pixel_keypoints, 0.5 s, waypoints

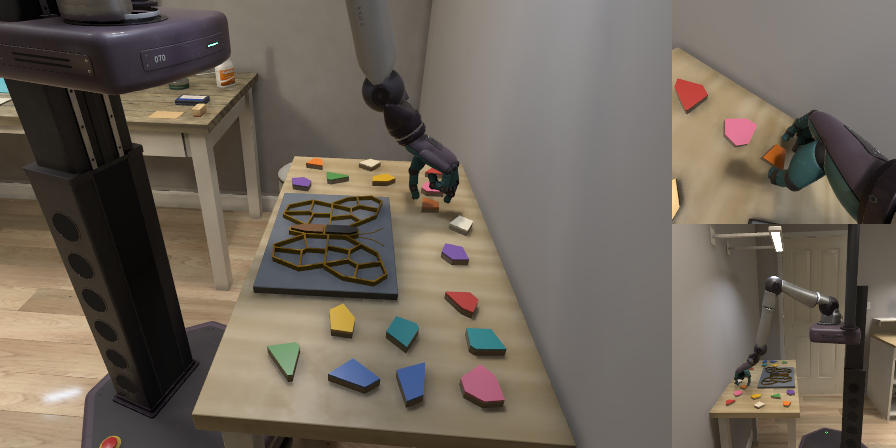R 195 -59 866, -2 84 54, 98 12 -15, 30, tips 15 16 124, 15 78 126, 7 44 74, -10 40 66, -21 39 60. Base. Camera 444, 2 -84 -54

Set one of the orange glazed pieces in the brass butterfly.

R602381509584462507603465509t500506500i500489500m500500500r500500499l501500499
